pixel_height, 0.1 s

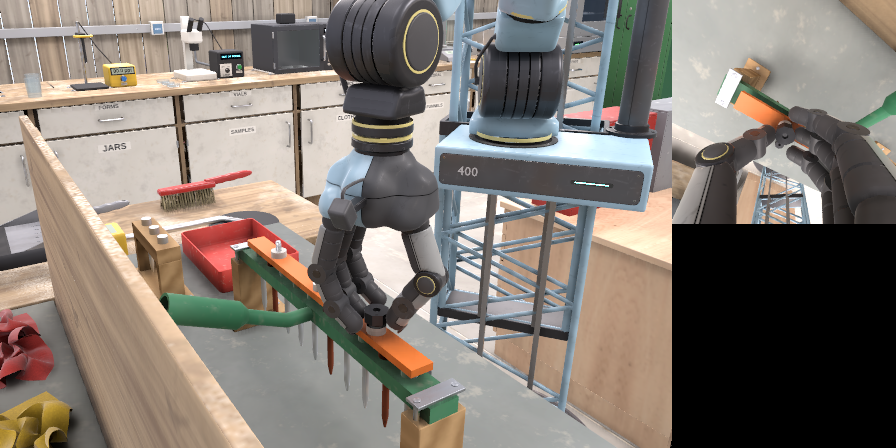R 43 318 575, 0 100 1, -87 -1 49, 23, tips 0 -23 175, 30 15 176, 0 24 179, -30 15 176. Camera 495, 0 36 93, 100 1 0

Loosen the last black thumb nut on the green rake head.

R376304178499451500486t500509497i500500500m500489497r500501500
